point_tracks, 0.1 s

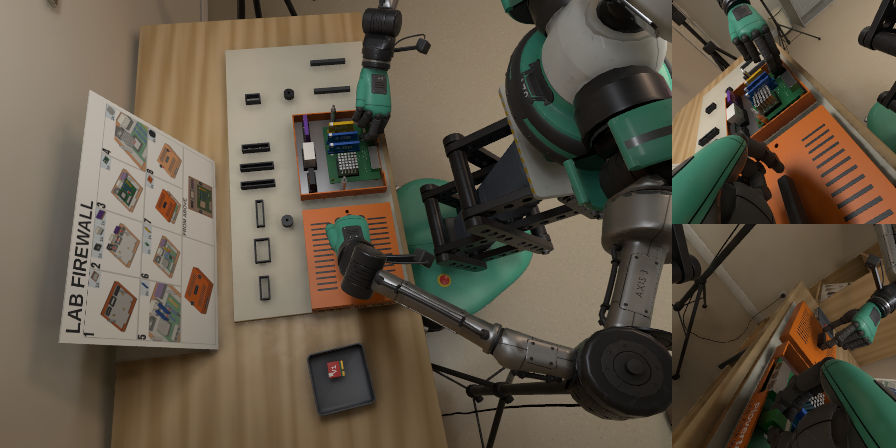R 71 -214 950, -27 50 82, 17 87 -47, 8, tips 15 36 124, 23 59 126, 7 59 125, -10 43 56, -22 42 51. L 37 49 833, -3 39 92, 12 92 -38, 49, tips 15 -3 125, 15 -90 126, 6 -43 74, -10 -40 66, -21 -39 59. Base. Camera 850, 4 -38 -92
0: (385.8, 88.4, 0.851)
1: (365.0, 124.2, 0.957)
2: (367.5, 133.6, 0.943)
3: (0.015, 0.036, 0.124)
4: (0.023, 0.059, 0.126)
5: (0.007, 0.059, 0.125)
6: (-0.010, 0.043, 0.056)
7: (-0.022, 0.042, 0.051)
10: (358.3, 224.2, 0.723)
11: (356.0, 264.0, 0.820)
12: (351.1, 231.5, 0.847)
13: (0.015, -0.003, 0.125)
14: (0.015, -0.090, 0.126)
15: (0.006, -0.043, 0.074)
16: (-0.010, -0.040, 0.066)
17: (-0.021, -0.039, 0.059)
base: (0.000, 0.000, 0.000)

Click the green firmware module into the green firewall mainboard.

0: (385.7, 88.8, 0.852)
1: (365.2, 125.8, 0.956)
2: (367.0, 132.5, 0.946)
3: (0.019, 0.065, 0.110)
4: (0.021, 0.044, 0.119)
5: (0.005, 0.044, 0.117)
6: (-0.011, 0.043, 0.056)
7: (-0.021, 0.041, 0.052)
10: (358.5, 225.5, 0.729)
11: (356.1, 264.8, 0.826)
12: (351.3, 232.6, 0.852)
15: (0.006, -0.043, 0.073)
